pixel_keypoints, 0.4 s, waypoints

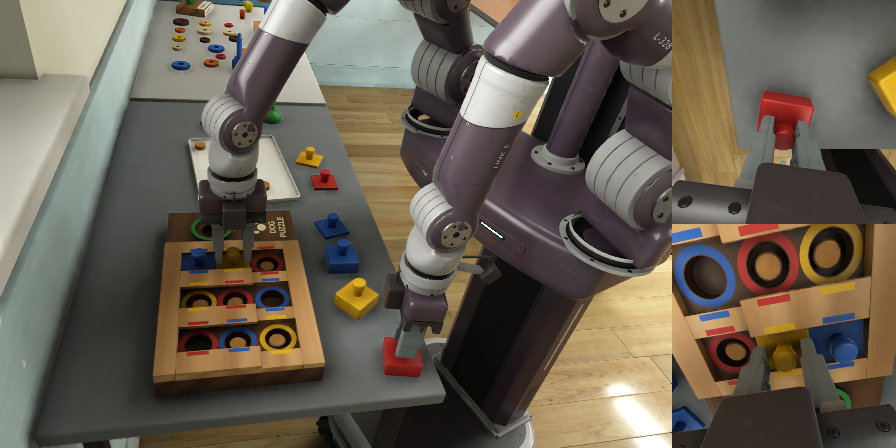R -163 44 809, -12 80 59, -97 3 -23, 33. L 99 167 726, -11 79 60, -1 -61 80, 20. Base. Camera 603, 12 -79 -60

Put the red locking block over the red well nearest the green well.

R397425487 L586562482568644479570669490 B500500500
